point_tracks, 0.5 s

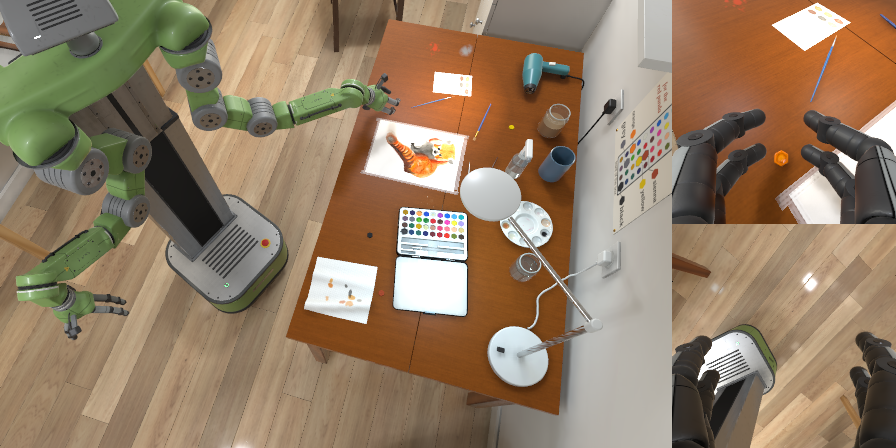R -674 269 1234, 9 50 86, -90 42 -15, 126, tips 18 -74 147, 18 74 147, -18 74 147, -18 -74 147. L 201 -459 1617, 60 -14 79, 62 70 -35, 34, tips 18 25 147, 18 -25 147, -18 -25 146, -18 25 147. Base. Camera 1352, -3 -41 -91
0: (71.2, 303.6, 1.130)
1: (122.0, 306.4, 1.245)
2: (71.5, 329.7, 1.222)
3: (0.018, -0.074, 0.147)
4: (0.018, 0.074, 0.147)
5: (-0.018, 0.074, 0.147)
6: (-0.018, -0.074, 0.147)
10: (371.9, 96.5, 1.522)
11: (393.9, 103.8, 1.607)
12: (384.2, 95.0, 1.626)
13: (0.018, 0.025, 0.147)
14: (0.018, -0.025, 0.147)
15: (-0.018, -0.025, 0.146)
16: (-0.018, 0.025, 0.147)
base: (0.000, 0.000, 0.000)

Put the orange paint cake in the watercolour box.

0: (71.1, 303.7, 1.130)
1: (121.9, 306.4, 1.245)
2: (71.5, 329.8, 1.222)
10: (371.7, 98.0, 1.529)
11: (392.6, 104.1, 1.617)
12: (384.5, 96.9, 1.632)
13: (0.018, 0.019, 0.147)
14: (0.018, -0.020, 0.147)
15: (-0.018, -0.021, 0.146)
16: (-0.018, 0.020, 0.147)
